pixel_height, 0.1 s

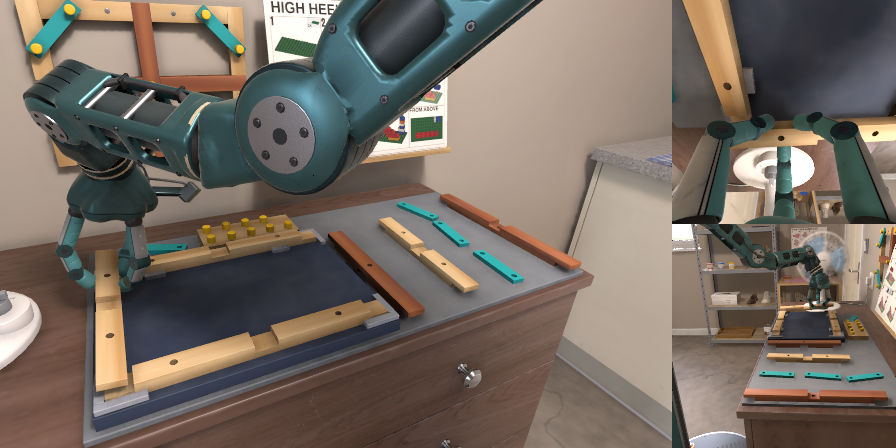R -286 318 475, -14 99 -9, -4 -10 -99, 31, tips 0 -22 152, 19 11 152, -24 14 154. Base. Camera 386, 1 44 90, 100 -3 0

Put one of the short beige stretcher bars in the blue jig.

R116277061492499500485t500505499i493496497m521488490 B500500500
